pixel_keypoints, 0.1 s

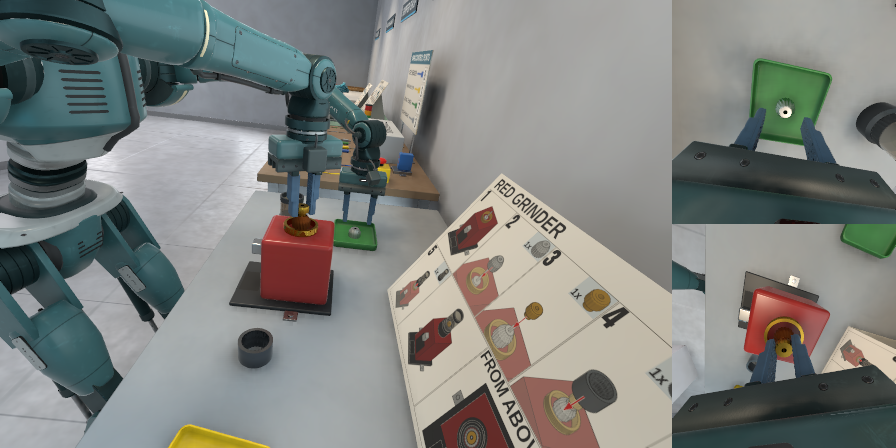R -59 -28 594, -10 90 43, 87 -13 47, 21. L 54 -16 867, -10 90 43, -99 -12 2, 50. Base. Camera 408, 11 -90 -43

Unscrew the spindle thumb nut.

R471370500462477503469472497 L527421500 B500500500
